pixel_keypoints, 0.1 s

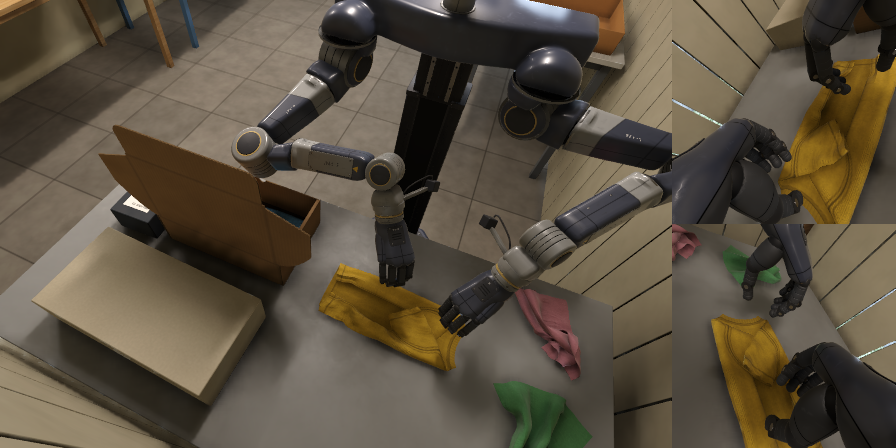R 136 102 851, -3 58 81, 25 79 -56, 36, tips 15 21 124, 21 72 125, 4 72 125, -13 73 122, -27 75 110. L 258 188 795, -3 58 81, 88 -37 30, 36, tips 15 -21 124, 21 -72 125, 4 -73 125, -12 -73 122, -27 -75 109. Base. Camera 1642, 4 -59 -81

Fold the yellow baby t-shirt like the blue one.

R578528496561554498574587495t500500500i500500500m500500500r500500500l500500500 L638601491628632489609643496t500500500i500500500m500500500r500500500l500500500
